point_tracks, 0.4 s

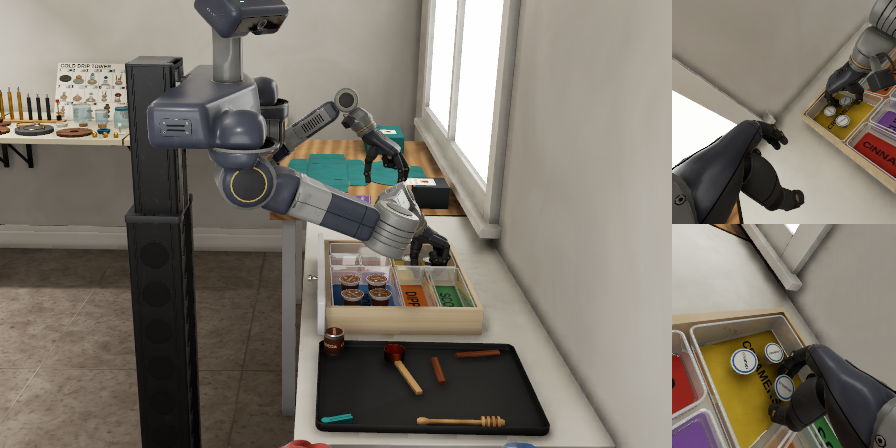R 227 118 1875, -3 95 32, 85 -15 50, 43, tips 15 18 124, 24 76 126, 6 76 125, -10 40 63, -21 38 57. L 130 -119 2023, -2 94 33, -97 -10 22, 70, tips 15 -4 124, 24 -89 126, 6 -89 125, -10 -40 66, -21 -39 60. Base. Camera 1531, 2 -94 -33
0: (428.8, 224.7, 1.837)
1: (415.6, 272.3, 1.860)
2: (435.5, 267.9, 1.891)
3: (0.015, 0.018, 0.124)
4: (0.024, 0.076, 0.126)
5: (0.006, 0.076, 0.125)
6: (-0.010, 0.040, 0.063)
7: (-0.021, 0.038, 0.057)
10: (385.3, 135.3, 1.984)
11: (366.9, 177.6, 2.033)
12: (399.9, 180.4, 2.013)
13: (0.015, -0.004, 0.124)
14: (0.024, -0.089, 0.126)
15: (0.006, -0.089, 0.125)
16: (-0.010, -0.040, 0.066)
17: (-0.021, -0.039, 0.060)
base: (0.000, 0.000, 0.000)

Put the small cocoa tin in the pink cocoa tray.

0: (429.2, 220.8, 1.833)
1: (415.9, 268.6, 1.856)
2: (435.9, 264.2, 1.887)
4: (0.024, 0.075, 0.125)
5: (0.006, 0.075, 0.125)
6: (-0.010, 0.040, 0.065)
7: (-0.022, 0.039, 0.060)
10: (385.3, 135.3, 1.983)
11: (366.8, 177.6, 2.033)
12: (399.9, 180.5, 2.013)
15: (0.006, -0.090, 0.125)
